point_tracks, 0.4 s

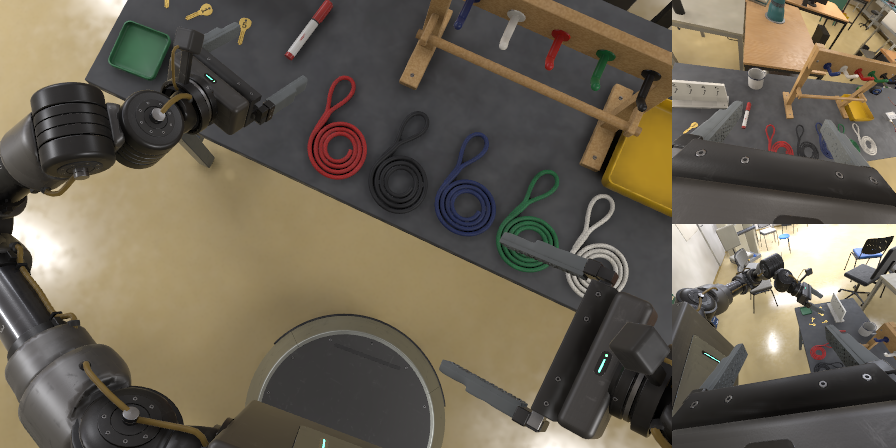R 129 72 570, -75 -35 56, 44 -90 2, 110. L -95 -218 878, 59 -54 60, 76 63 -17, 110. Camera 2081, -1 -13 -99
0: (624.6, 373.8, 0.502)
1: (452.7, 375.5, 0.568)
2: (518.1, 238.8, 0.571)
10: (198.5, 96.5, 0.806)
11: (300.0, 87.2, 0.866)
12: (227.4, 29.3, 0.889)

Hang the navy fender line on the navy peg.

0: (625.2, 373.5, 0.502)
1: (453.2, 375.3, 0.568)
2: (518.6, 238.6, 0.571)
10: (292.0, 97.7, 0.902)
11: (379.6, 98.4, 0.961)
12: (312.8, 58.8, 1.010)
